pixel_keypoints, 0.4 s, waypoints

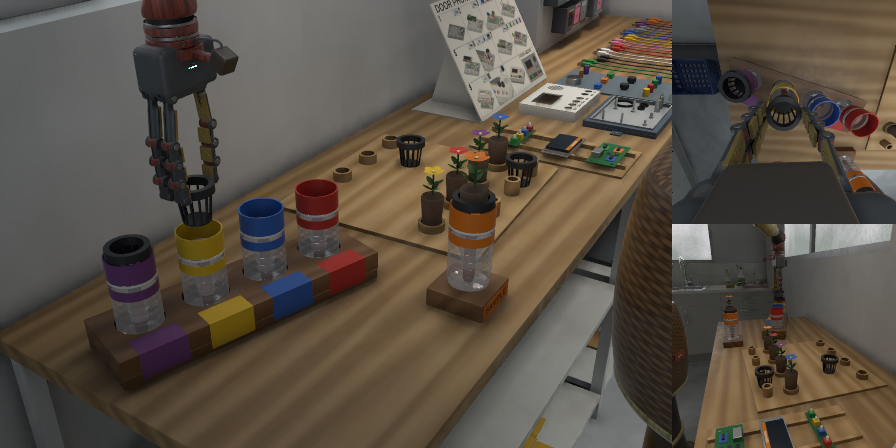R -188 -61 950, 3 88 47, 53 -42 74, 55. Base. Camera 614, -3 -88 -47

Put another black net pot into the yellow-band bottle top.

R347325514340470514376440510 B500501500
